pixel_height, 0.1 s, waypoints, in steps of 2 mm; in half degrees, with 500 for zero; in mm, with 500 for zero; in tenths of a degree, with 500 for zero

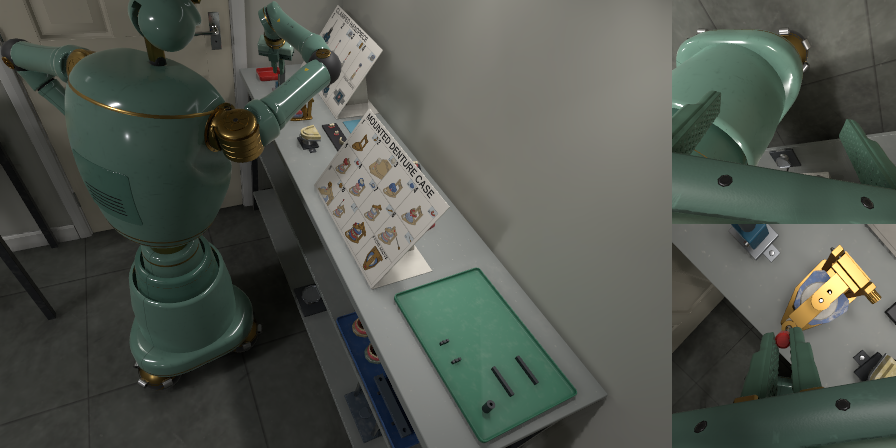R -121 703 1380, 6 94 33, 99 -1 -16, 12. L -663 1094 1131, 19 96 -19, 24 15 96, 110. Base. Camera 1744, 8 72 68, 99 -11 0

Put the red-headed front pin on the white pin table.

R278071515499500500488 L120186325500500499500 B500500500
